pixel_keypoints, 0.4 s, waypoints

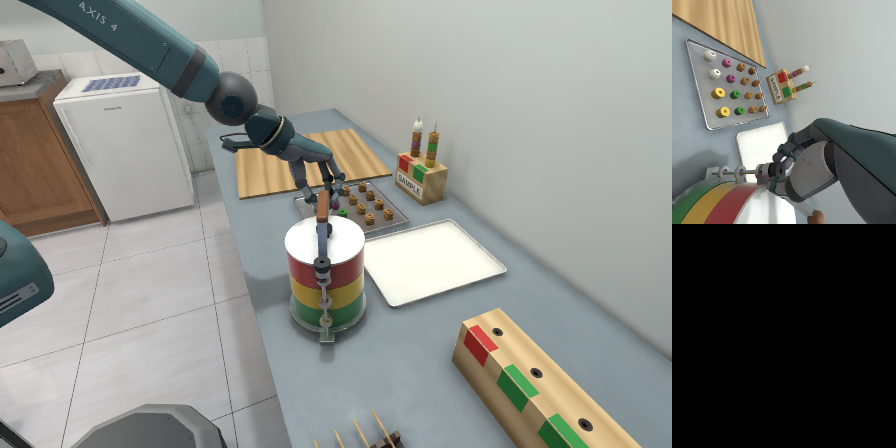R -22 -44 651, 29 91 31, 72 -42 55, 20, tips 15 30 125, 25 64 126, 7 65 125. Base. Camera 1382, -2 -81 -58

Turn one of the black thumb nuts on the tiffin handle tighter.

R467369499482468507492460493t503524490i497486494m499488495 B500500500
